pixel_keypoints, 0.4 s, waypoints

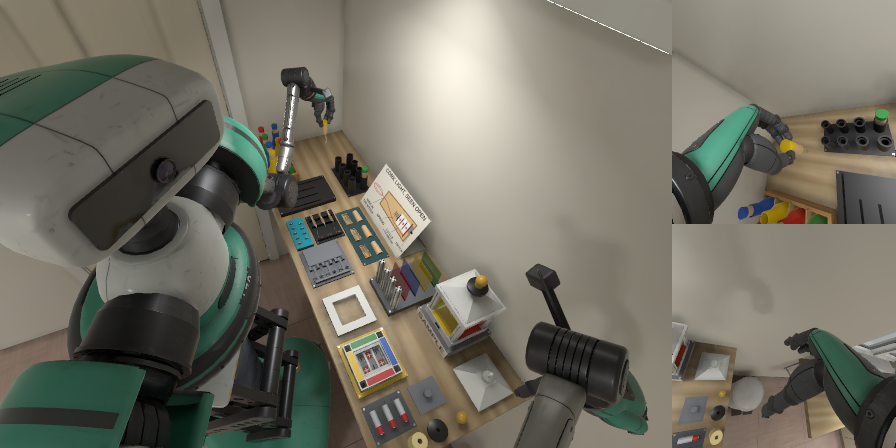R 323 237 465, -1 62 78, 100 3 -1, 96, tips 15 -12 123, 21 106 124, 4 106 125, -13 107 122, -28 104 102. L -41 -351 1135, 0 63 78, -60 62 -50, 14, tips 16 -32 124, 24 -61 125, 6 -61 126, -10 -41 57, -21 -40 52. Base. Camera 894, 1 -62 -78

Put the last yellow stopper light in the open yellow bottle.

R786714500 L457288504458339506462335500t500485495i499507498m500508497r500499499l500500500 B500500500
